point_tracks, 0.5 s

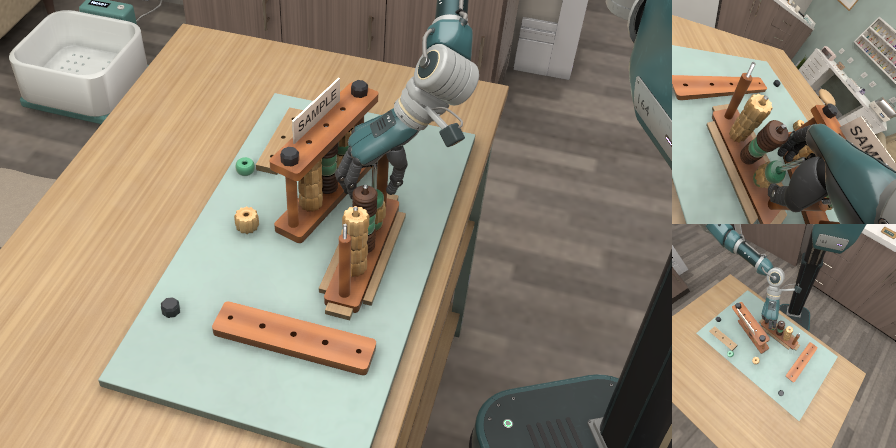R 60 -54 1367, 0 69 72, -98 14 -14, 40, tips 15 19 125, 23 74 125, 6 74 125, -10 41 64, -22 39 57. Base. Camera 1064, 0 -69 -72
0: (375.5, 130.0, 1.280)
1: (391.3, 186.1, 1.371)
2: (354.2, 191.3, 1.363)
3: (0.015, 0.019, 0.125)
4: (0.023, 0.074, 0.125)
5: (0.006, 0.074, 0.125)
6: (-0.010, 0.041, 0.064)
7: (-0.022, 0.039, 0.057)
base: (0.000, 0.000, 0.000)

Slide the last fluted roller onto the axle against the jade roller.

0: (375.6, 124.6, 1.272)
1: (391.7, 181.3, 1.363)
2: (354.1, 186.7, 1.354)
6: (-0.010, 0.040, 0.065)
7: (-0.021, 0.039, 0.060)
